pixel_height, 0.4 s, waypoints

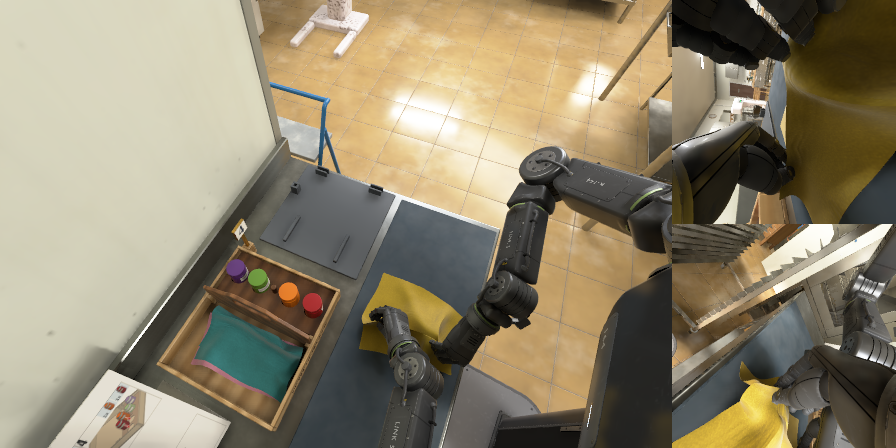R 205 789 161, -36 92 16, -43 -1 -90, 0, tips 13 37 105, 18 46 107, 2 42 106, -11 38 103, -23 40 92. L 76 824 228, -52 81 27, -34 10 -94, 0, tips 13 -37 102, 17 -48 105, 3 -48 104, -10 -43 102, -24 -45 92. Base. Camera 857, -3 85 52, 100 3 0

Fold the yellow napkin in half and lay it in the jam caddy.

R442345097498505501500t502521491i499485493m501493497r500500500l500500500 L375316076500504507500t501489495i500510496m500502499r500499500l500500500 B500500500
